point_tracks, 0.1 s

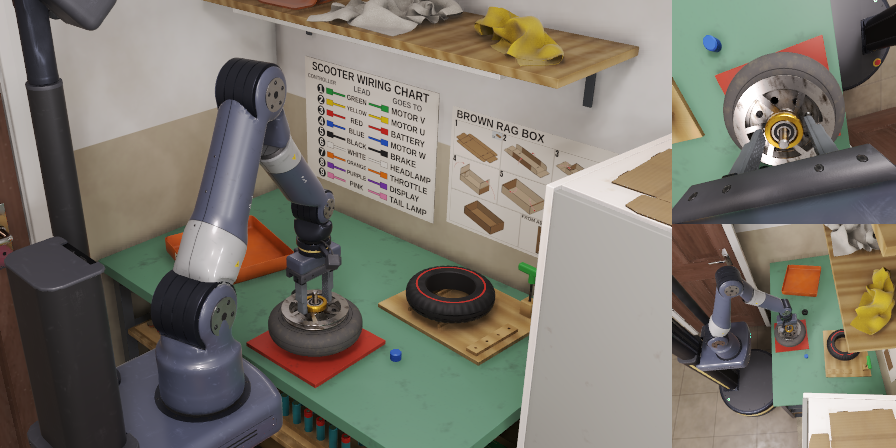R -44 160 1773, 0 89 46, -72 32 -61, 58. Base. Camera 1060, -1 -89 -45
0: (312.8, 249.6, 1.718)
1: (327.5, 293.1, 1.797)
2: (299.8, 307.4, 1.749)
base: (0.000, 0.000, 0.000)

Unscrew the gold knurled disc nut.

0: (312.8, 249.4, 1.717)
1: (320.5, 296.7, 1.784)
2: (307.0, 303.6, 1.761)
